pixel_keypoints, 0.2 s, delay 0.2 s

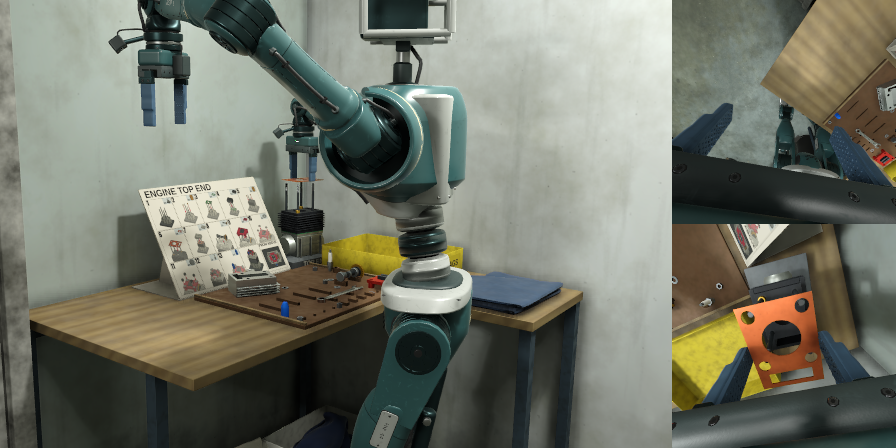R -101 -146 2179, -2 98 18, -69 -14 71, 75. L -313 -193 1312, -1 98 18, 24 -17 96, 110. Base. Camera 1330, 2 -98 -18

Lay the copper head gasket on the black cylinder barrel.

R466386503475446505457442501 L328242500 B500500500
